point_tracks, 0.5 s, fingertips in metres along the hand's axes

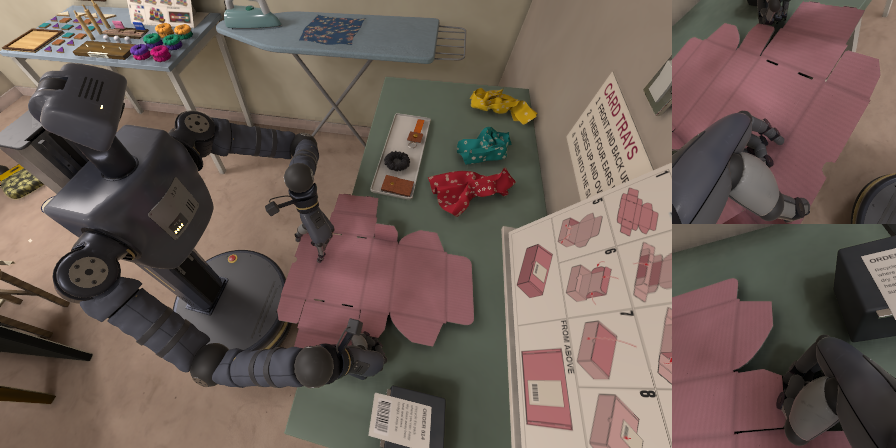R 88 273 758, 18 -20 96, 81 58 -4, 0, tips 21 44 80, 17 48 125, 6 44 74, -10 40 66, -22 39 60. L -77 71 889, -26 55 79, -72 -66 22, 49, tips 15 -3 125, 15 -90 126, 6 -43 74, -10 -40 66, -22 -39 60. Base. Camera 1605, -6 -56 -83
0: (367.1, 367.2, 0.642)
1: (368.0, 332.9, 0.758)
2: (374.7, 337.8, 0.758)
3 thumb: (0.021, 0.044, 0.080)
4 index: (0.017, 0.048, 0.125)
5 middle: (0.006, 0.044, 0.074)
6 ring: (-0.010, 0.040, 0.066)
7 little: (-0.022, 0.039, 0.060)
10: (317.3, 224.7, 0.794)
11: (299.8, 239.7, 0.897)
12: (316.6, 256.0, 0.881)
13 thumb: (0.015, -0.003, 0.125)
14 index: (0.015, -0.090, 0.126)
15 middle: (0.006, -0.043, 0.074)
16 ring: (-0.010, -0.040, 0.066)
17 little: (-0.022, -0.039, 0.060)
base: (0.000, 0.000, 0.000)

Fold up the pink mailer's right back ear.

0: (368.3, 368.2, 0.643)
1: (368.1, 333.4, 0.759)
2: (374.9, 338.1, 0.759)
4 index: (0.017, 0.047, 0.125)
6 ring: (-0.010, 0.040, 0.067)
10: (337.9, 240.5, 0.771)
11: (318.8, 267.2, 0.854)
12: (340.1, 279.6, 0.833)
14 index: (0.015, -0.091, 0.125)
15 middle: (0.006, -0.043, 0.075)
